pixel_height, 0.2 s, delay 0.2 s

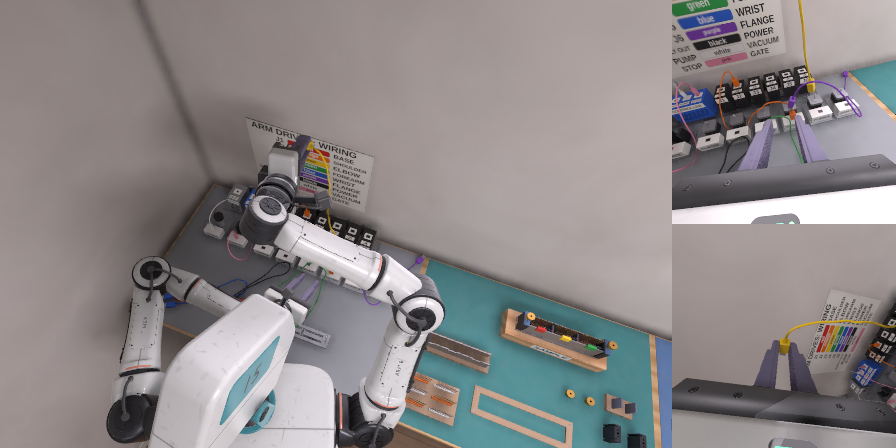R -51 594 539, 19 35 92, -7 94 -34, 17. L -55 1100 439, 39 57 72, 88 0 -48, 38. Base. Camera 1274, 2 86 51, 100 -3 0

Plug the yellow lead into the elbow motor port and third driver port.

R303145680500500500483 B500500500
